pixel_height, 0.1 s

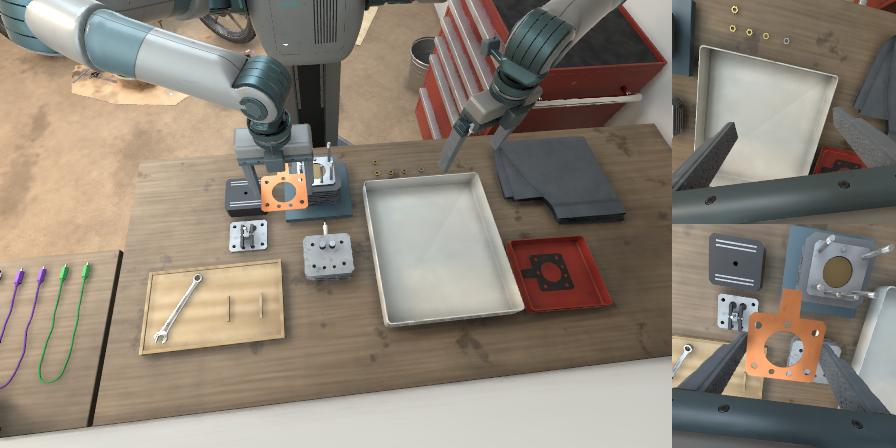R -97 603 375, 0 100 -1, 99 0 11, 95. L 301 575 453, 0 100 0, 89 0 45, 128. Base. Camera 813, 2 90 44, 100 -2 0

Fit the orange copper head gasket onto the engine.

R302158217501500500494 L470153237 B500500500
